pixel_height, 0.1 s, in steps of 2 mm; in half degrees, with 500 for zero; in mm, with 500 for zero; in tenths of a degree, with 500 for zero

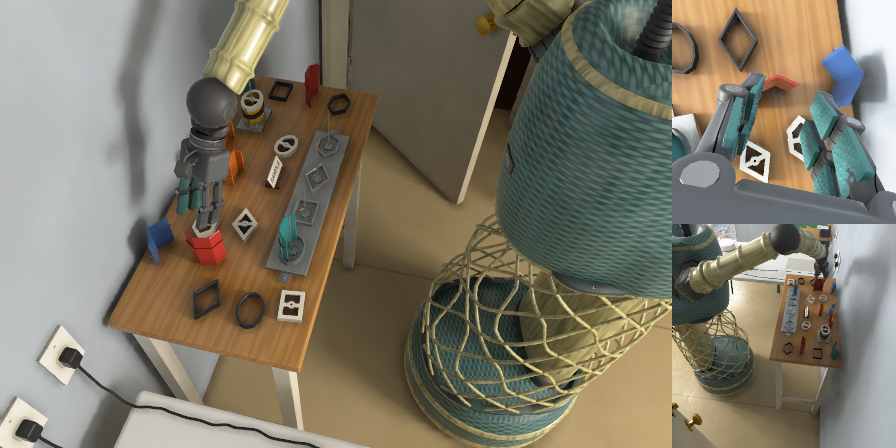R -262 829 648, -24 92 -32, -77 2 64, 46. Base. Camera 1811, 1 80 60, 100 -1 0

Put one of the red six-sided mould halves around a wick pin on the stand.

R196214492513537486500 B500500500
